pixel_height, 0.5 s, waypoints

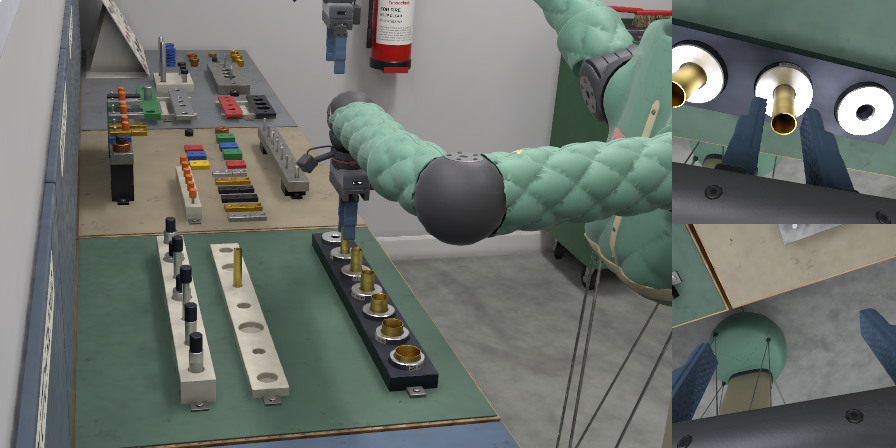R 18 432 2036, 0 100 0, -14 0 99, 110. L 50 660 1686, 0 100 0, -22 0 97, 28. Base. Camera 737, 2 36 93, 100 -5 0

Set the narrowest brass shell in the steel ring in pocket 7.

R334060305500500500500 L327205128500500500500 B500500500
